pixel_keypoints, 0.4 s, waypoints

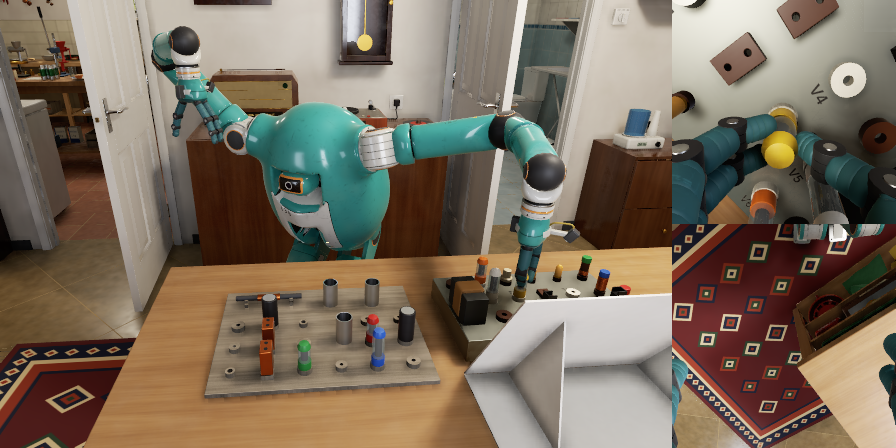R -379 -243 1244, 0 91 41, 89 19 -41, 126, tips 0 -75 146, 12 74 147, -12 74 147. L 395 113 967, 1 90 43, -51 37 -77, 12, tips 0 15 145, 12 -13 146, -12 -16 147. Base. Camera 610, 0 -91 -41

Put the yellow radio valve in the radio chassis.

R355297500 L696498497683581494687568501t500505500i500496500m500496500 B500500500
